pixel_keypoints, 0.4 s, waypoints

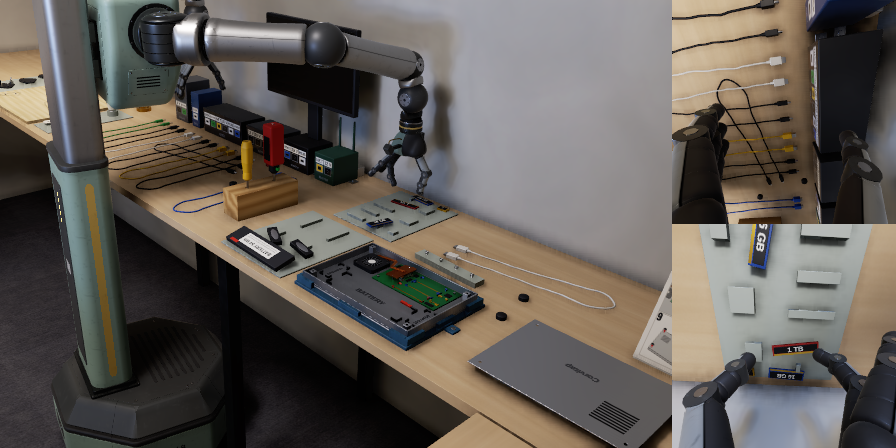R 187 -105 1840, -2 91 41, -76 -28 58, 66, tips 0 -43 145, 23 103 129, 0 41 146, -23 102 129. L -444 -446 2282, -2 90 43, 87 -20 46, 126, tips 0 76 145, 23 -74 147, 0 -74 147, -23 -74 147. Base. Camera 1532, 2 -91 -42

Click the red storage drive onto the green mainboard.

R572374518584444516555432518t500500500i500500500m500501500r500500500 L362241500 B500500500
